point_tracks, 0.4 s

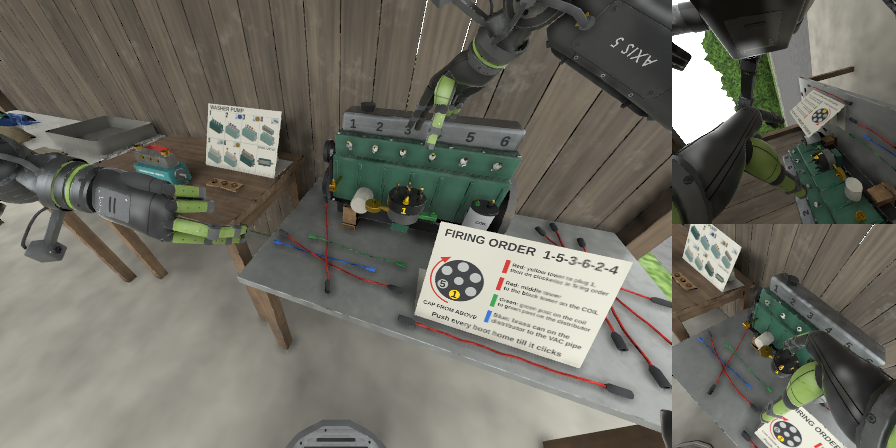R 169 -180 438, -25 74 62, 4 -63 77, 96, tips 15 -12 123, 23 106 124, 6 106 125, -10 40 66, -22 39 60. L -189 -11 361, 58 -5 81, -74 -44 50, 96, tips 15 12 123, 23 -106 124, 6 -106 125, -10 -40 66, -21 -38 60. Base. Head 0 41. Camera 675, 0 -75 -66
0: (457.7, 57.0, 0.363)
1: (429.8, 141.2, 0.393)
2: (414.6, 122.4, 0.483)
3: (0.015, -0.012, 0.123)
4: (0.023, 0.106, 0.124)
5: (0.006, 0.106, 0.125)
6: (-0.010, 0.040, 0.066)
7: (-0.022, 0.039, 0.060)
10: (115.7, 218.7, 0.264)
11: (202.2, 201.8, 0.391)
12: (236.8, 232.8, 0.332)
13: (0.015, 0.012, 0.123)
14: (0.023, -0.106, 0.124)
15: (0.006, -0.106, 0.125)
16: (-0.010, -0.040, 0.066)
17: (-0.021, -0.038, 0.060)
base: (0.000, 0.000, 0.000)
head: (0.000, 0.720)

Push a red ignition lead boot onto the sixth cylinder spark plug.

0: (439.2, 86.3, 0.394)
1: (392.0, 146.2, 0.396)
2: (386.1, 136.5, 0.496)
7: (-0.021, 0.039, 0.060)
10: (115.7, 218.6, 0.264)
11: (202.2, 201.7, 0.390)
12: (236.9, 232.7, 0.332)
